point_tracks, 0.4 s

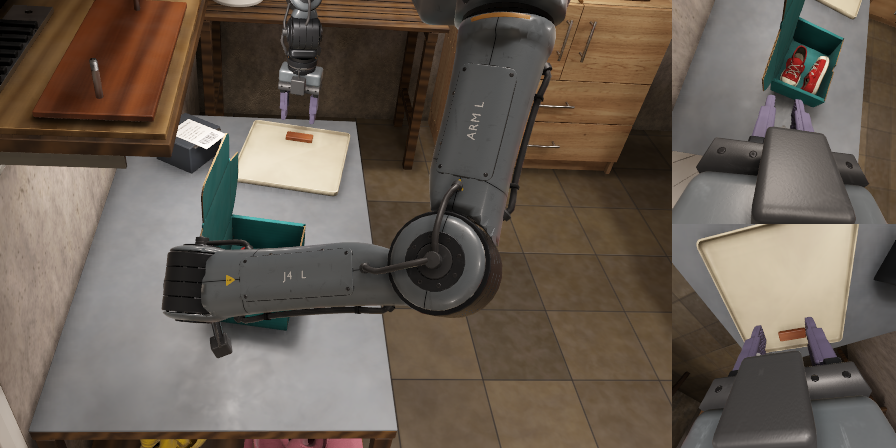R -90 -261 1559, -10 76 64, -99 -16 4, 57. L -192 88 1022, -12 5 99, 99 -3 12, 26. Base. Camera 964, 8 -75 -66
0: (300.6, 68.2, 1.482)
1: (313.4, 116.5, 1.557)
2: (281.6, 111.6, 1.561)
10: (207.2, 282.4, 0.903)
11: (227.6, 278.6, 1.025)
12: (198.1, 279.8, 1.019)
base: (0.000, 0.000, 0.000)

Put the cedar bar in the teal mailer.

0: (302.4, 59.9, 1.558)
1: (315.4, 105.8, 1.635)
2: (285.1, 101.3, 1.639)
10: (207.2, 282.5, 0.903)
11: (227.6, 278.7, 1.024)
12: (198.0, 279.9, 1.019)
